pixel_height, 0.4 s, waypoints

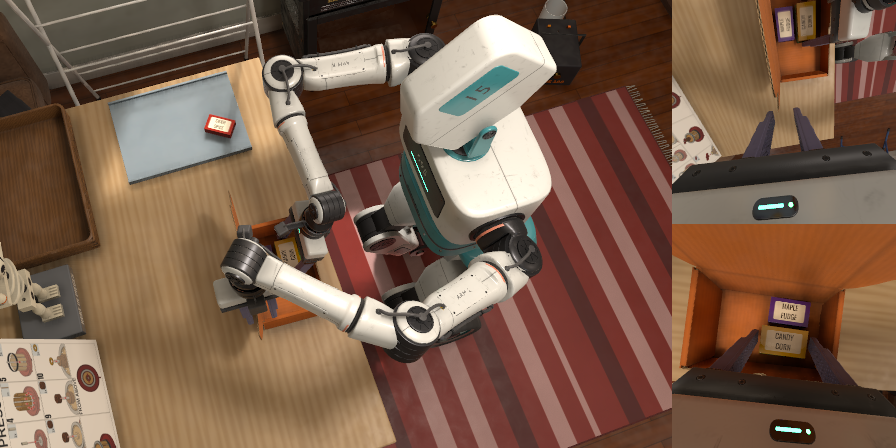R -59 1539 502, -33 94 -9, -26 0 97, 94. L -101 1328 311, 5 99 -10, 96 -2 29, 36. Base. Camera 1588, 3 93 35, 100 -4 0

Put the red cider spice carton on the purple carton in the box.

R287252060500499500503 L260313260 B500500500
